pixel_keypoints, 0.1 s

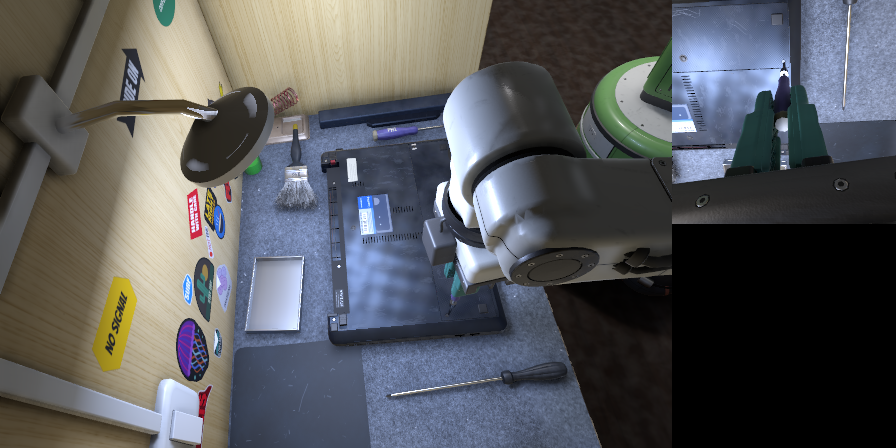R 139 59 478, 11 53 84, 19 82 -54, 13. Camera 1353, -11 -53 -84

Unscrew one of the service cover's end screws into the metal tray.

R642492497626565491622593505
